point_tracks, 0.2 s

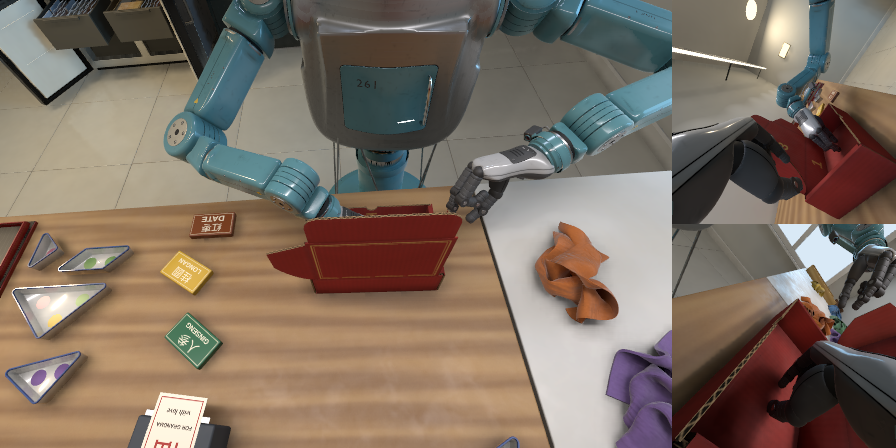R 47 63 686, 5 67 74, 100 2 -9, 11, tips 14 29 124, 15 65 125, 7 43 73. L 211 -18 570, -37 78 50, 89 15 42, 14, tips 15 -26 124, 15 -67 126, 6 -44 74. Base. Camera 633, -7 -53 -84
0: (358.4, 212.8, 0.597)
1: (350.7, 254.4, 0.687)
2: (366.2, 254.9, 0.685)
3: (0.014, 0.029, 0.124)
4: (0.015, 0.065, 0.125)
5: (0.007, 0.043, 0.073)
10: (506.9, 147.8, 0.510)
11: (469.6, 214.1, 0.577)
12: (454.3, 210.7, 0.563)
13: (0.015, -0.026, 0.124)
14: (0.015, -0.067, 0.126)
15: (0.006, -0.044, 0.074)
base: (0.000, 0.000, 0.000)

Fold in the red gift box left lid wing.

0: (355.6, 204.7, 0.576)
1: (345.6, 248.0, 0.667)
2: (364.6, 248.6, 0.665)
3: (0.015, 0.024, 0.125)
4: (0.015, 0.069, 0.126)
5: (0.007, 0.044, 0.073)
10: (506.7, 148.9, 0.510)
11: (469.4, 215.0, 0.577)
12: (454.2, 211.7, 0.563)
13: (0.016, -0.026, 0.124)
